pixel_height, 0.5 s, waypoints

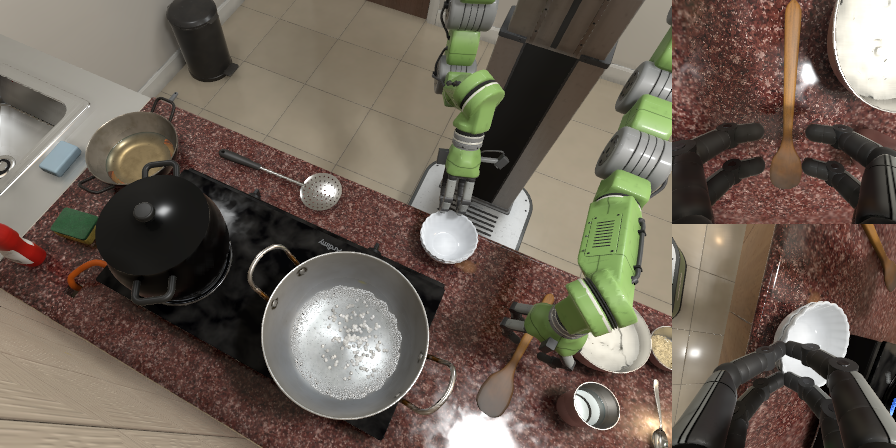R 246 850 478, -7 87 -49, -13 -50 -86, 0, tips 19 -4 146, 18 7 146, -18 5 147, -18 -6 147. L 361 847 179, 0 100 0, 80 0 -60, 36, tips 18 26 131, 18 -26 130, -18 -26 130, -18 26 130. Camera 925, -1 89 46, 100 2 0

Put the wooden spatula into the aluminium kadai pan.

R451204082t500502499i500496498m500495497r500505498 L528342066500500500496t500499500i500501500m500501500r500499500
